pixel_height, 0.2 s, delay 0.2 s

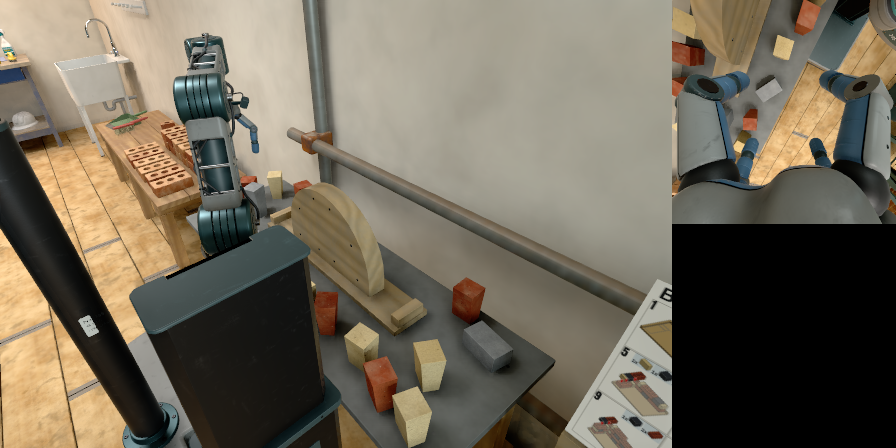R -324 439 1037, 7 99 -12, -95 3 -31, 122, tips 0 -70 158, 71 0 158, 0 71 158, -71 0 158. Base. Camera 821, -4 56 83, 100 7 0

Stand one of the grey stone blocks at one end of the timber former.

R233168329495560495484t500510500i487500500m500487500r513500500 B500500500
